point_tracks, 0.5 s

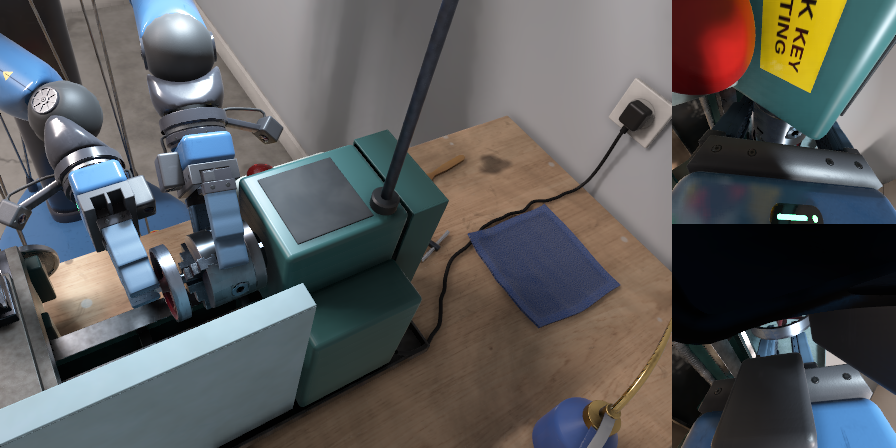R -193 62 540, 48 82 -30, 24 -45 -86, 22. L -120 35 573, 21 98 -1, 41 -10 -91, 81. Camera 682, 14 -62 -78
0: (98.0, 188.8, 0.576)
1: (142.0, 293.2, 0.558)
2: (139.4, 278.1, 0.522)
10: (197.7, 144.7, 0.574)
11: (232.2, 253.6, 0.527)
12: (211.4, 257.9, 0.619)

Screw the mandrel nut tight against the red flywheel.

0: (94.7, 180.0, 0.554)
1: (140.6, 288.3, 0.547)
2: (140.6, 284.3, 0.529)
10: (197.8, 145.1, 0.575)
11: (231.2, 254.3, 0.531)
12: (212.3, 258.0, 0.615)
